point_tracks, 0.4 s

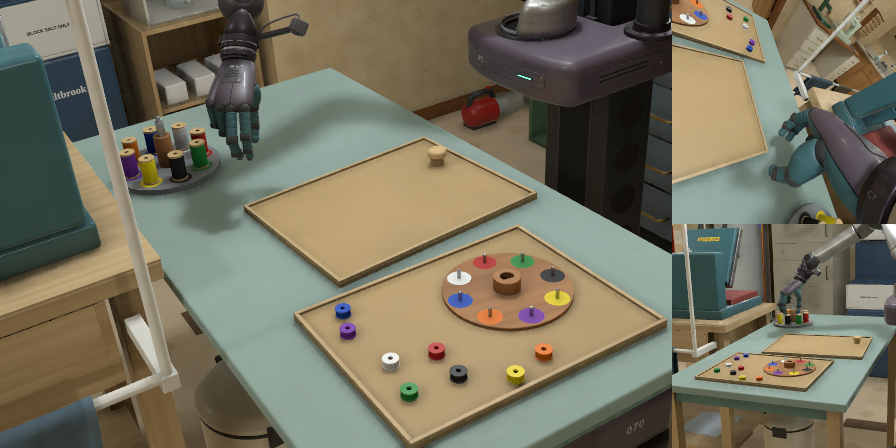R -144 -133 1447, 9 86 51, -18 51 -84, 48, tips 15 15 124, 24 78 125, 6 78 125, -10 41 66, -21 40 59. Base. Camera 1501, -10 -86 -51
0: (237.5, 74.8, 1.387)
1: (253.6, 134.1, 1.476)
2: (242.7, 151.9, 1.419)
3: (0.015, 0.015, 0.124)
4: (0.024, 0.078, 0.125)
5: (0.006, 0.078, 0.125)
6: (-0.010, 0.041, 0.066)
7: (-0.021, 0.040, 0.059)
base: (0.000, 0.000, 0.000)

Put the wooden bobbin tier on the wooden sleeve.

0: (293.3, 88.5, 1.312)
1: (302.3, 150.2, 1.402)
2: (302.3, 169.4, 1.343)
4: (0.024, 0.079, 0.125)
6: (-0.010, 0.040, 0.065)
7: (-0.021, 0.039, 0.060)
